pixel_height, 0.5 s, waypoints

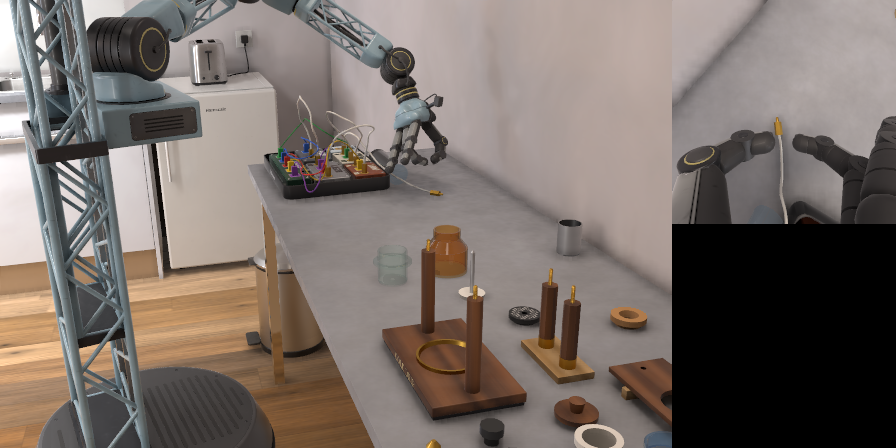R 232 512 1899, 28 86 -42, -74 -9 -67, 20, tips 0 -23 158, 30 123 158, 0 21 160, -30 122 159. Base. Camera 599, -1 33 94, 100 3 0

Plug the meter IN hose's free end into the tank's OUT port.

R427192004500502500499t500501500i500502499m500501500r500503497 B500500500
